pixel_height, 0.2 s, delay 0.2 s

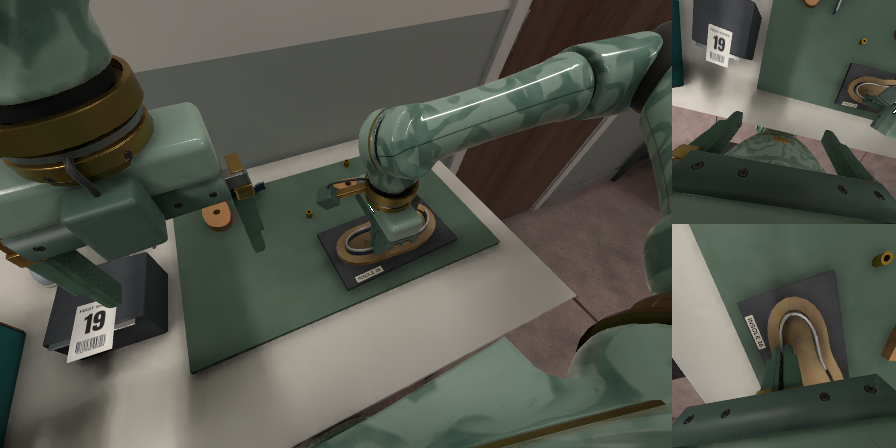R 72 407 272, 0 100 0, -37 0 93, 2. L -128 212 125, 0 100 0, 90 0 44, 110. Camera 454, 0 79 62, 100 0 0

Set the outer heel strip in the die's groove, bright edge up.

R377245046500500500511 L185260242
